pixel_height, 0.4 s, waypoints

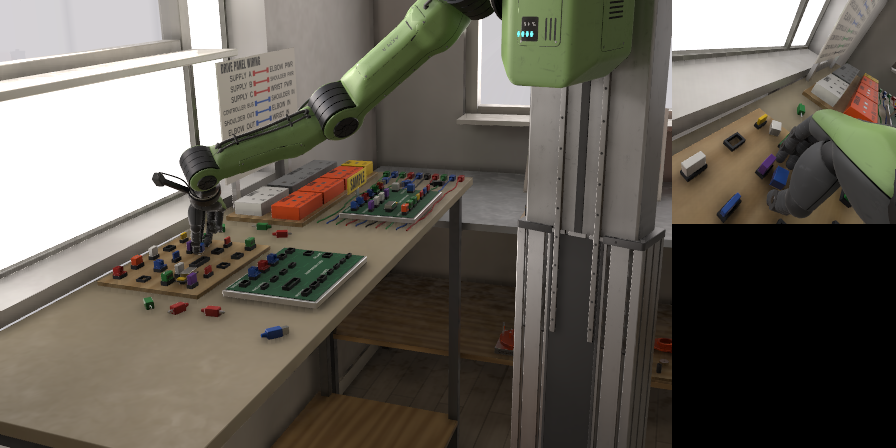R -308 514 1534, -17 98 2, 11 -1 99, 34, tips 15 23 124, 24 71 125, 6 72 125, -10 40 66. Base. Camera 545, -1 30 95, 100 4 0

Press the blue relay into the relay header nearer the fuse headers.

R199243030500500500495t500503500i500496500m500496500r500500500
